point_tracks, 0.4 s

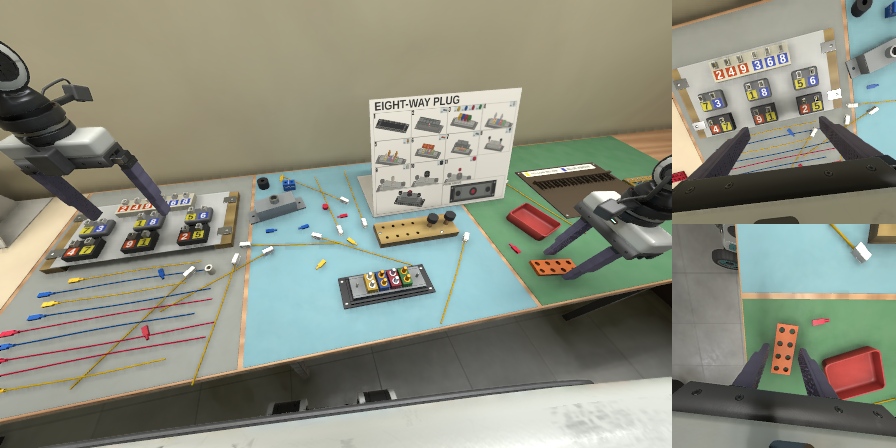R 527 90 523, 0 65 76, -4 -76 65, 54. L -432 -28 466, 0 65 76, 100 -8 6, 128. Base. Head -6 50. Camera 485, 0 -65 -76
0: (608.3, 229.4, 0.432)
1: (572.0, 276.0, 0.499)
2: (549.9, 248.2, 0.547)
10: (76.7, 159.9, 0.374)
11: (164.6, 207.0, 0.471)
12: (89.6, 212.1, 0.461)
base: (0.000, 0.000, 0.000)
head: (-0.100, 0.870)

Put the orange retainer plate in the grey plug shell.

0: (603.2, 233.0, 0.441)
1: (568.2, 278.4, 0.508)
2: (546.8, 250.8, 0.556)
head: (-0.098, 0.870)
